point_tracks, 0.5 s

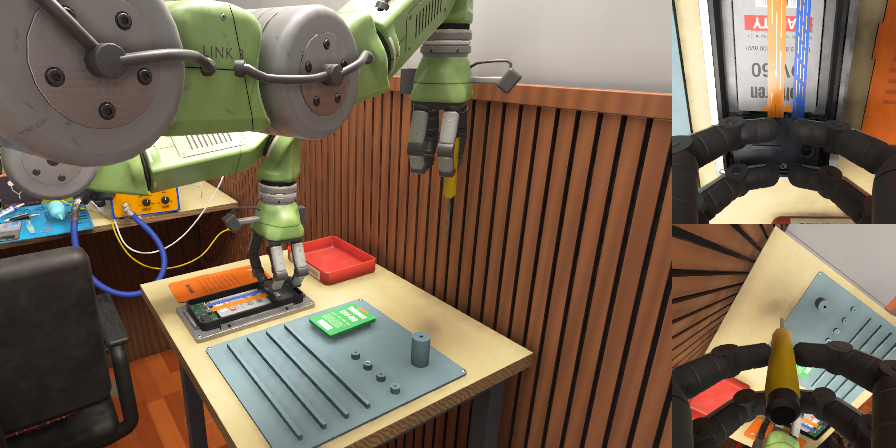R 132 -64 645, 0 94 33, -38 31 -87, 11, tips 18 -14 130, 18 13 130, -18 6 129, -18 -6 129. L -101 104 823, -6 95 30, -54 -28 79, 6, tips 18 11 131, 18 -11 131, -18 -11 130, -18 11 131. Base. Camera 1218, 0 -94 -34
0: (442.2, 79.7, 0.605)
1: (437.7, 172.1, 0.658)
2: (433.0, 177.4, 0.631)
3: (0.018, -0.014, 0.130)
4: (0.018, 0.013, 0.130)
5: (-0.018, 0.006, 0.129)
6: (-0.018, -0.006, 0.129)
10: (276.3, 216.8, 0.787)
11: (271.5, 282.3, 0.833)
12: (278.4, 288.3, 0.813)
13: (0.018, 0.011, 0.131)
14: (0.018, -0.011, 0.131)
15: (-0.018, -0.011, 0.130)
16: (-0.018, 0.011, 0.131)
base: (0.000, 0.000, 0.000)

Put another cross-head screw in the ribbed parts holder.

0: (442.4, 79.7, 0.605)
1: (437.0, 173.0, 0.654)
2: (434.0, 176.4, 0.636)
3: (0.018, -0.006, 0.126)
4: (0.018, -0.001, 0.122)
5: (-0.018, -0.005, 0.123)
6: (-0.018, 0.005, 0.123)
10: (276.2, 219.0, 0.788)
11: (272.1, 284.7, 0.833)
12: (277.9, 289.7, 0.815)
13: (0.018, 0.007, 0.131)
14: (0.018, -0.008, 0.131)
15: (-0.018, -0.009, 0.130)
16: (-0.018, 0.008, 0.131)
